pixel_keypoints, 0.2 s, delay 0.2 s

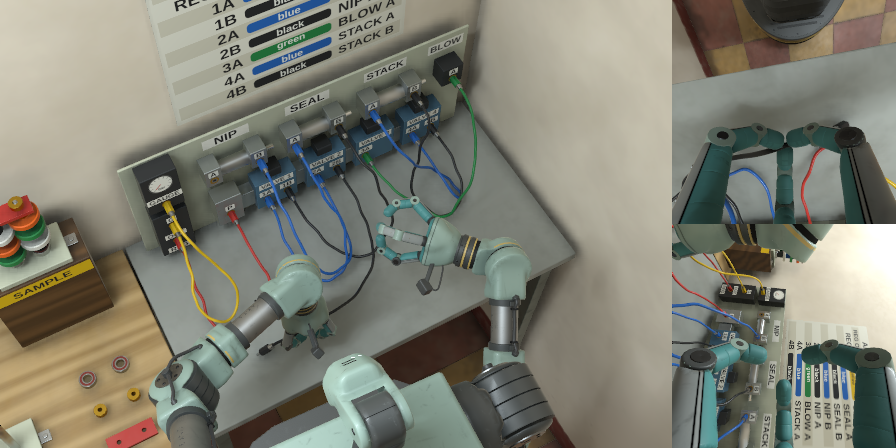R 79 2 1689, -94 -29 18, 13 -80 -59, 42, tips 0 -29 133, 25 15 132, -25 14 133. L -57 217 1834, 3 49 87, -67 66 -35, 5, tips 0 12 133, 8 -4 131, -9 -4 132. Base. Camera 1761, -1 -51 -86

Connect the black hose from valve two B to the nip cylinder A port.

R605529500539522501545478499t500500499i500500500m500500500 L466627503467670503473660502t500491494i489505493m512506492 B500500500
